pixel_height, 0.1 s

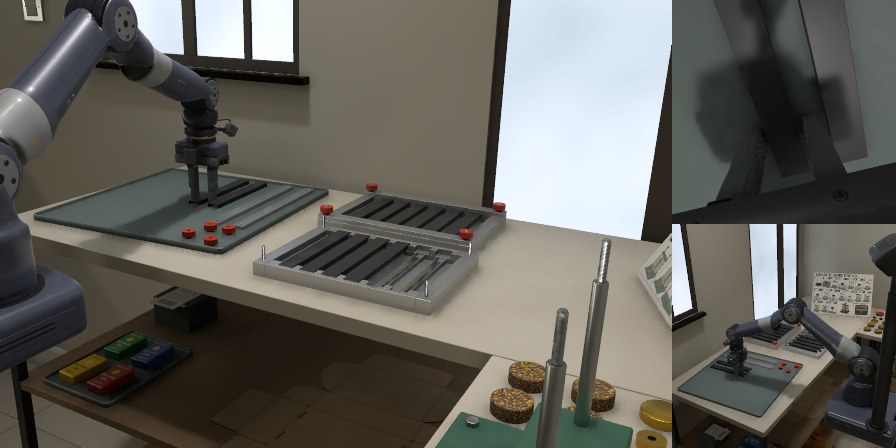R -288 425 1500, 0 100 -1, 91 0 -42, 35. Base. Camera 445, 0 31 95, 100 -1 0

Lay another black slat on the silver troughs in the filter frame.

R203194020500500500465
